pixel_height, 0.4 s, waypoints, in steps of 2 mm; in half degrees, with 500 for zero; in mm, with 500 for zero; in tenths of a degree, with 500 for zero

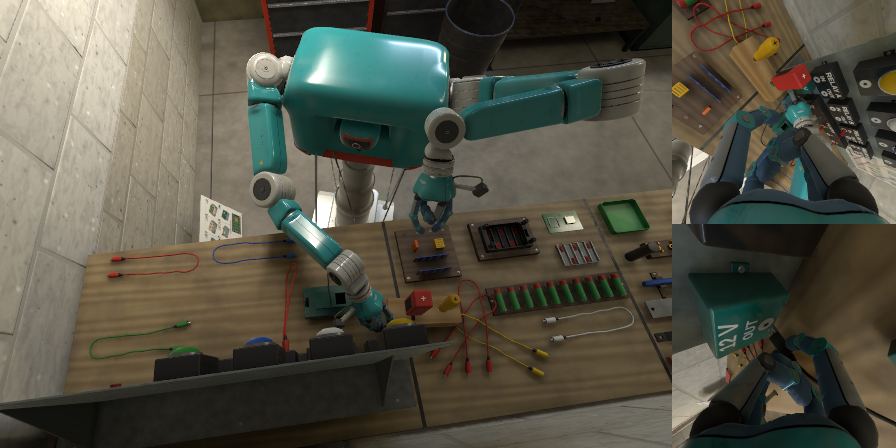R 129 932 131, 46 72 -52, 20 49 85, 0, tips 0 22 80, 12 0 123, 0 -7 98, -10 0 122. L 209 683 306, -1 79 -62, 27 -59 -76, 0, tips 0 -22 80, 16 0 123, 0 8 98, -15 0 123. Base. Camera 1860, 1 91 42, 100 -1 0

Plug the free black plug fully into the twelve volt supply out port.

R381329465501501500500t500501505i485500492m500490489r515500490 L428227589t500499505i499500499m500509490r500500500 B500500500
